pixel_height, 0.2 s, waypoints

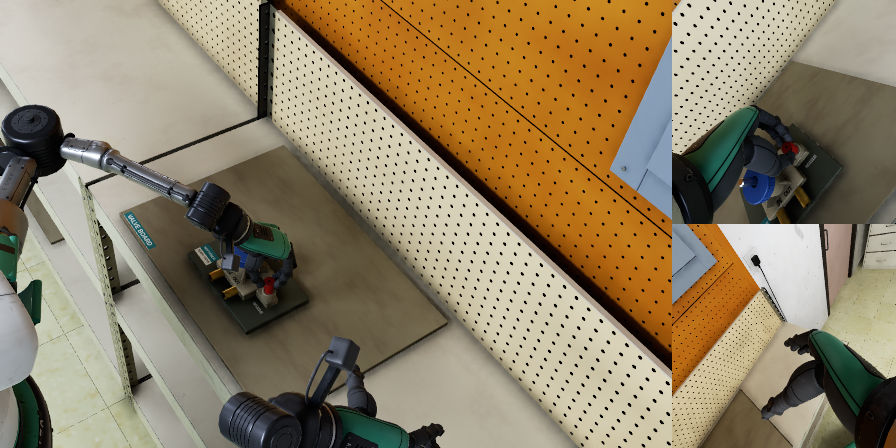R 135 827 472, 29 56 78, 82 28 -51, 96, tips 15 -12 123, 21 106 124, 4 106 125, -13 107 122, -28 104 102. L -23 1164 903, -1 100 -1, -97 -2 -26, 13, tips 16 -32 124, 24 -60 125, 6 -61 125, -10 -43 56, -22 -42 51. Base. Camera 1261, 6 74 67, 100 -8 0

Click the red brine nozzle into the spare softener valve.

R392403434500500500500 L268281090500500500487t503480493i498510496m500510495r500500500l500500500 B500500500
